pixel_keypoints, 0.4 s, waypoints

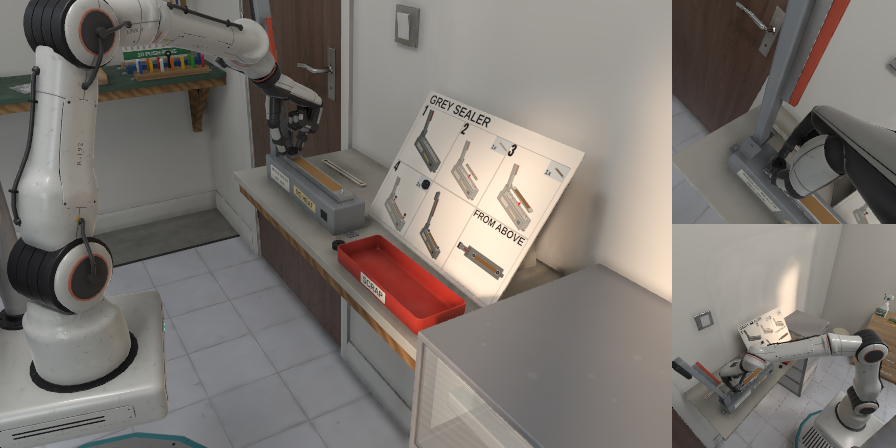R -105 -191 1396, 0 88 48, 73 -32 60, 10, tips 25 44 176, 22 87 178, 9 63 90, -14 59 81, -31 59 73. Base. Camera 592, 0 -88 -47

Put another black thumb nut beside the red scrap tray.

R454305497453380500459377496t495504499i501493498m500501499r500502499l501500500 B500500500
